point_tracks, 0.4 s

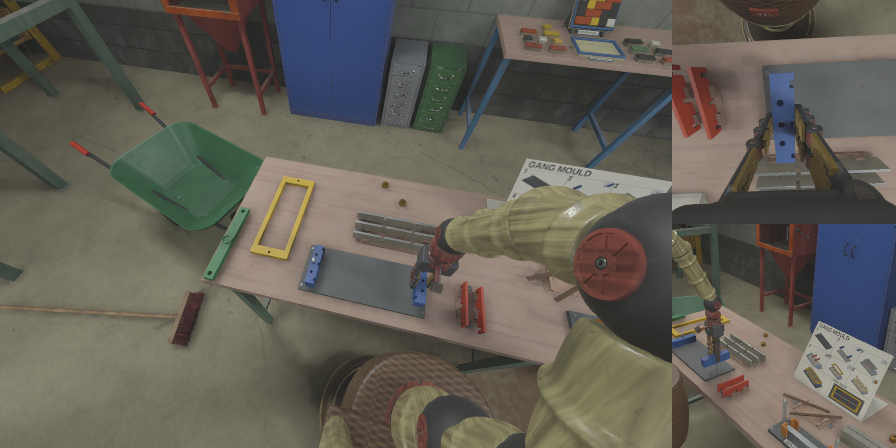R 261 176 810, 0 54 84, -97 -20 12, 30. Base. Camera 872, 0 -53 -85
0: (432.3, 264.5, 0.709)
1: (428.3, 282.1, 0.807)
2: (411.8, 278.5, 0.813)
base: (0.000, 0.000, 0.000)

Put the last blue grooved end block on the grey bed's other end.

0: (429.6, 267.7, 0.727)
1: (424.0, 284.2, 0.825)
2: (411.8, 281.5, 0.830)
